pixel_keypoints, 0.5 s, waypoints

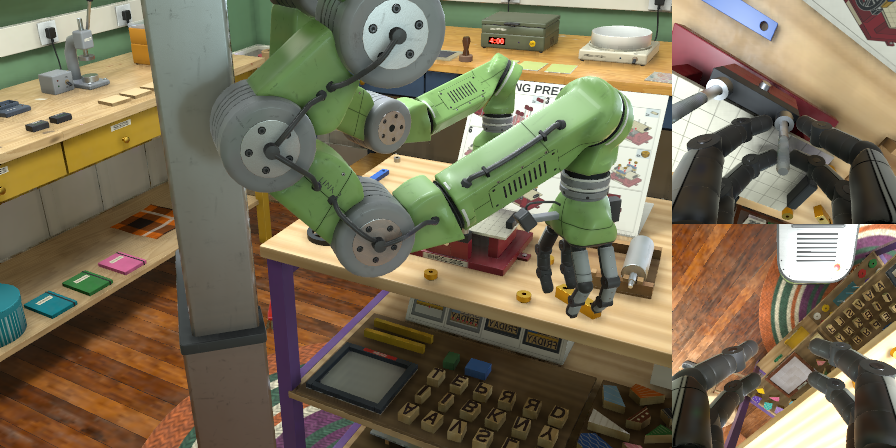R 321 94 1000, 4 90 43, -24 -41 88, 48, tips 18 -32 146, 18 32 147, -18 32 146, -18 -32 147. L 327 -50 1525, 3 94 34, 100 -2 -4, 22, tips 19 19 146, 18 -19 146, -18 -12 144, -18 12 144. Base. Camera 715, -4 -90 -43

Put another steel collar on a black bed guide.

R742482499751621498718584500t500499500i500500500m500500500r500500500 L658377499673460499640462499t500511500i500483500m500482503r500518503 B500500500
